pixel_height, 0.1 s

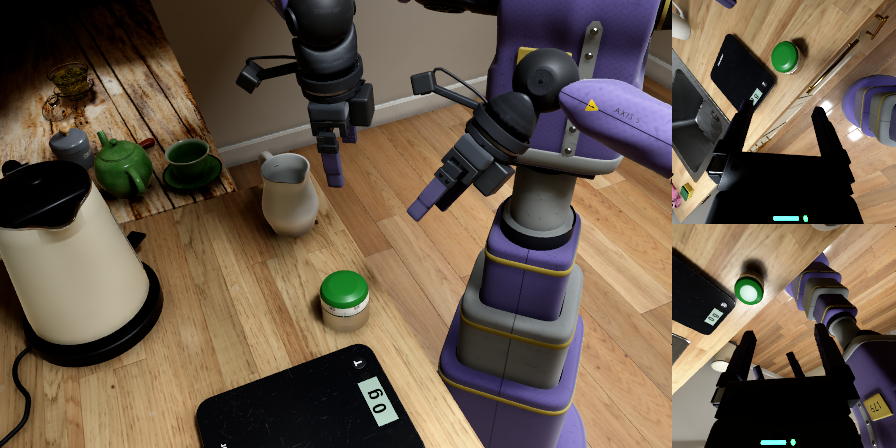R -21 415 589, 6 100 8, 22 -9 97, 68. L 80 456 539, -62 78 -11, 48 48 74, 68. Camera 632, -5 66 75, 100 7 0

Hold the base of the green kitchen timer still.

R342180189499461496500 L419219153516478518500
